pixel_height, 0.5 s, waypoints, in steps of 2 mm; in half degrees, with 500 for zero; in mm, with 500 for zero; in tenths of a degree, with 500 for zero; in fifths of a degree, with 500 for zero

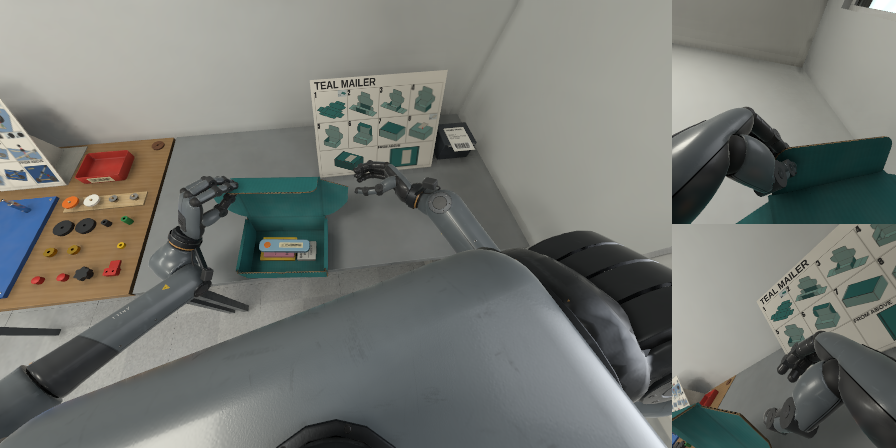R 64 486 379, -97 23 -1, 1 8 100, 46, tips 17 15 123, 26 78 125, 6 78 125, -15 78 121. L -234 411 298, 68 9 73, 4 99 -16, 0, tips 22 -42 121, 24 -56 125, 6 -53 125, -13 -46 120. Base. Head -20 63. Camera 1458, 0 89 45, 100 0 0

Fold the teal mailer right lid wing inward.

R345192486499501501501t500500500i500500500r500500500 L231189522499500500500t503472485i499518493m500515491r501507496 B500500500
